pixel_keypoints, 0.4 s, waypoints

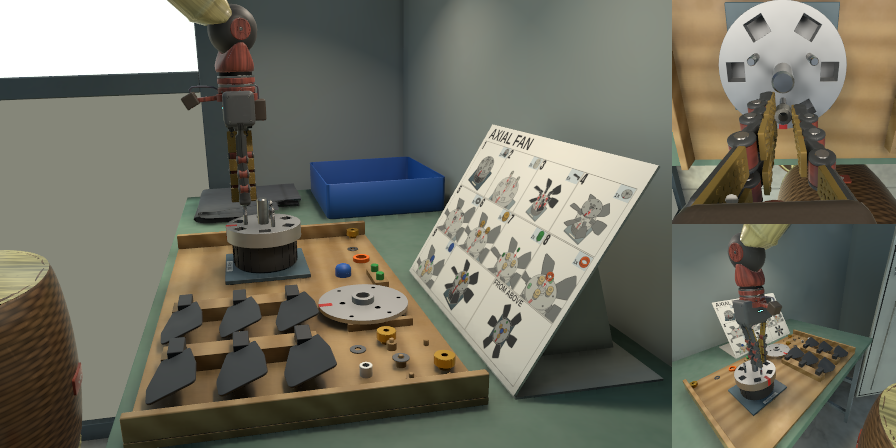R -165 -57 1044, 3 96 27, 21 26 -94, 14. Base. Camera 387, -3 -96 -28

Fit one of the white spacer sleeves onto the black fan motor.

R403361503407459500408463505 B500500500
